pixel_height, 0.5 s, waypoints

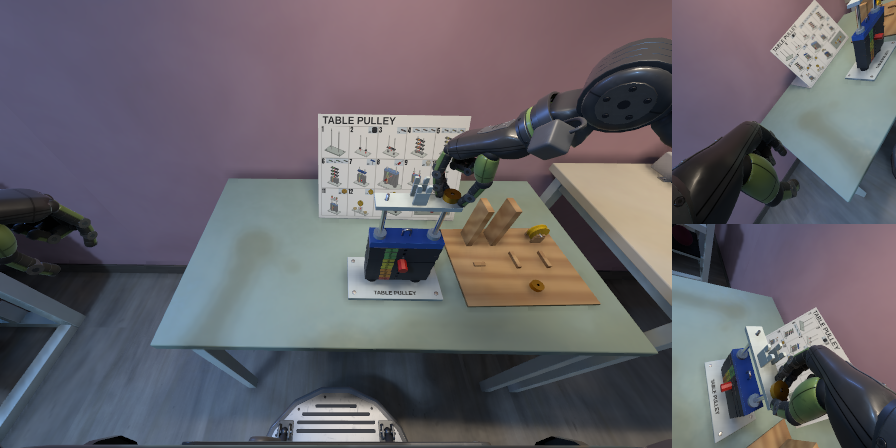R 201 289 325, 0 100 -1, -66 0 75, 22, tips 15 27 125, 24 64 126, 6 63 126, -10 40 66, -21 39 60. L -395 308 213, 1 100 0, -43 1 -90, 23, tips 15 -20 125, 15 -74 125, 6 -43 74, -10 -40 66, -21 -39 60. Base. Head 0 49. Camera 584, 0 75 66, 100 0 0

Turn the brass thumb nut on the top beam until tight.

R452192296501524500483t503530489i497485495m499488494r500500495l501501496 L068252277500500500499t500500500i500499500m500500500r500500499l500500500 B500500500
